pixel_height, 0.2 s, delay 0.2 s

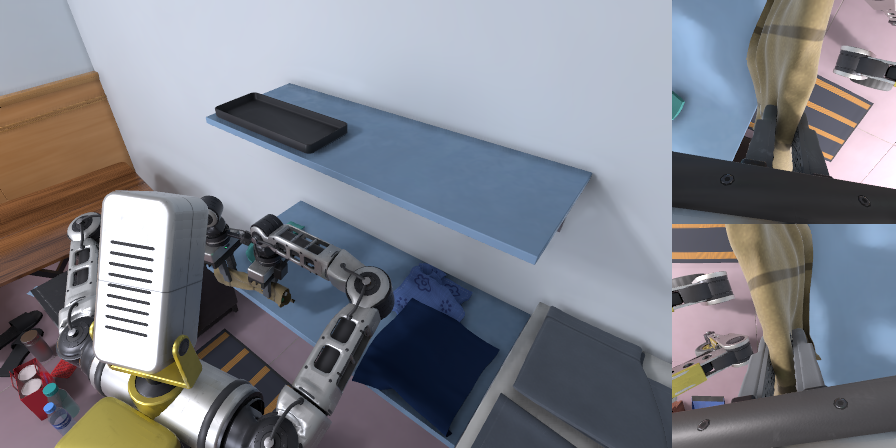R -192 787 711, -11 99 5, 46 0 89, 17. L -307 786 768, 8 100 -5, -46 -1 -89, 15. Base. Camera 873, -2 63 78, 100 3 0

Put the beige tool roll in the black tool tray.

R268282110500500500498 L228268110500500500498
